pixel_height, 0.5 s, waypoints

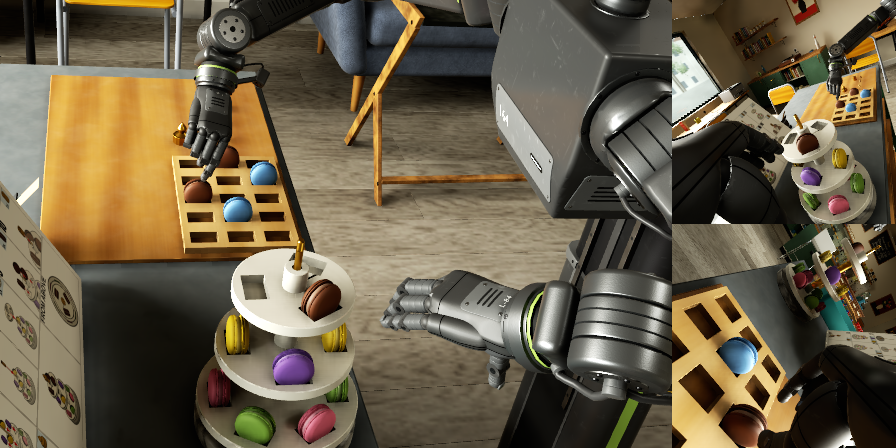R -97 727 1156, -25 96 -13, 25 -7 -97, 17, tips 13 19 104, 13 61 106, 5 36 62, -8 34 55, -18 33 50. L 174 506 575, -4 93 36, 78 25 -57, 81, tips 13 10 103, 18 -89 104, 3 -90 105, -11 -90 102, -24 -88 86. Base. Camera 804, 8 57 82, 99 -14 0

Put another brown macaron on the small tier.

R202183045500502501501t500500500i500501500m500500501r500500500l500500500 L451339298 B500500500
